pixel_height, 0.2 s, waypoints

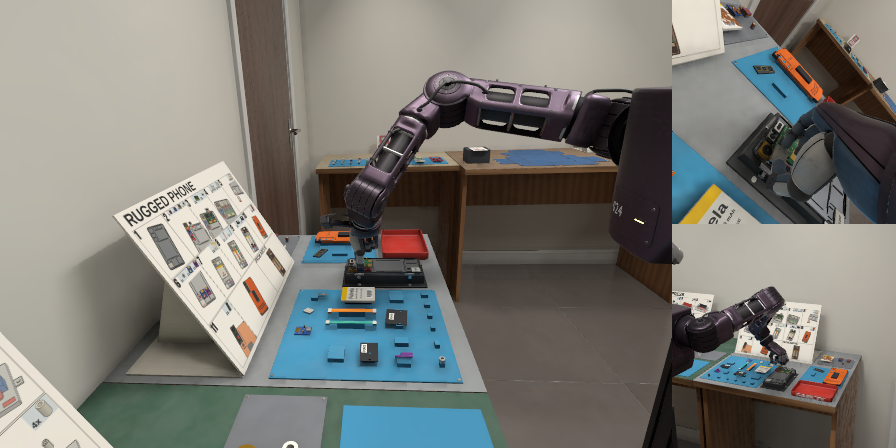R 35 368 799, 0 100 0, -1 0 100, 8, tips 14 23 91, 15 52 92, 5 36 58, -8 35 51, -18 34 47. Base. Camera 411, -1 32 95, 100 4 0

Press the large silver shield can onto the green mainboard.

R359261038501509500497t500501499i500498499m500500500r500500500l501500501 B500500500
